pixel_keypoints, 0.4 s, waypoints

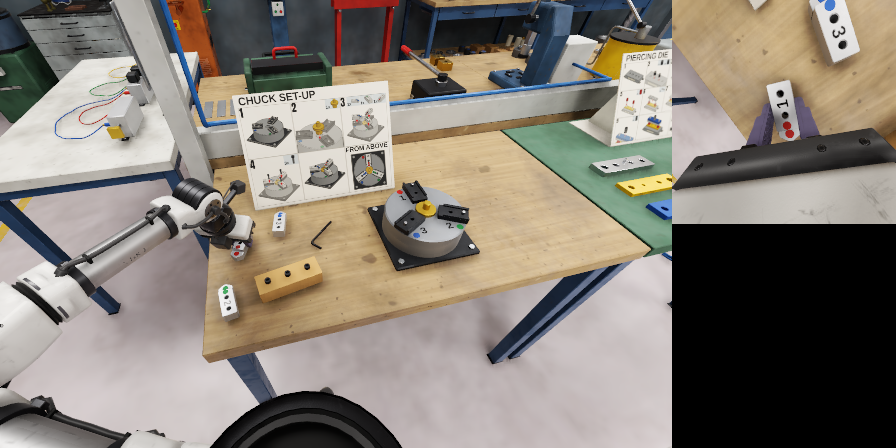R -235 43 726, 4 37 93, 99 11 -9, 30. Base. Head -14 46. Camera 574, 0 -70 -72

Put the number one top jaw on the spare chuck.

R384493492400520491408522495 B500500500
